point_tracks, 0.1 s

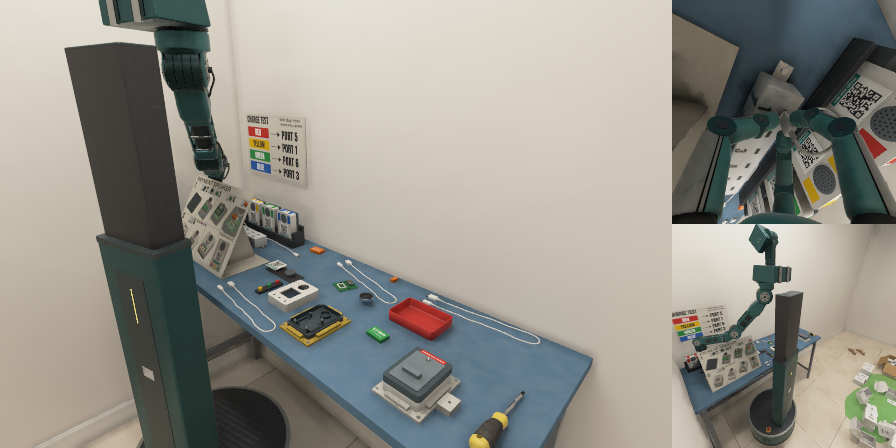R -457 -29 1639, 30 77 57, 65 -60 47, 14, tips 0 -14 149, 14 8 152, -14 8 151. Base. Camera 1404, 0 -94 -33
0: (216.2, 193.8, 1.571)
1: (226.2, 218.6, 1.631)
2: (232.4, 214.0, 1.647)
3: (0.000, -0.014, 0.149)
4: (0.014, 0.008, 0.152)
5: (-0.014, 0.008, 0.151)
base: (0.000, 0.000, 0.000)

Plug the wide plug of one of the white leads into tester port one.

0: (216.2, 194.0, 1.571)
1: (225.6, 219.3, 1.630)
2: (233.1, 213.7, 1.649)
3: (0.000, 0.010, 0.134)
4: (-0.022, -0.012, 0.121)
5: (0.022, -0.013, 0.120)
